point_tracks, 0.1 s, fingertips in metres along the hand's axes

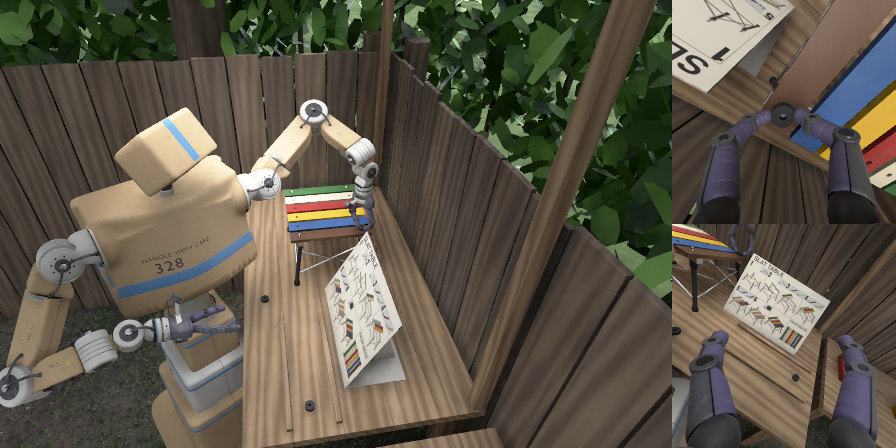R -288 249 1098, 88 -8 48, 48 16 -86, 126, tips 0 -74 146, 0 74 147. L 94 5 1521, -1 80 60, -72 -42 55, 23, tips 0 19 146, 0 -21 146. Base. Camera 1151, 1 -80 -60
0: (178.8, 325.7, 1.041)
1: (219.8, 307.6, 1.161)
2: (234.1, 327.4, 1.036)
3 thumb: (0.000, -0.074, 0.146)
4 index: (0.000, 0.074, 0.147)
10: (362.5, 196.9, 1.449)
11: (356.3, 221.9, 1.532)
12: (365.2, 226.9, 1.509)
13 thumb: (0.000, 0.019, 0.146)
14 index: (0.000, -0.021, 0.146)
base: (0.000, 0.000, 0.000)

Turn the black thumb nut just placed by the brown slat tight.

0: (178.7, 325.9, 1.041)
1: (219.8, 307.7, 1.161)
2: (234.0, 327.5, 1.035)
10: (362.4, 196.9, 1.448)
11: (359.2, 222.1, 1.531)
12: (362.0, 226.5, 1.509)
13 thumb: (0.000, 0.007, 0.141)
14 index: (0.000, -0.001, 0.139)
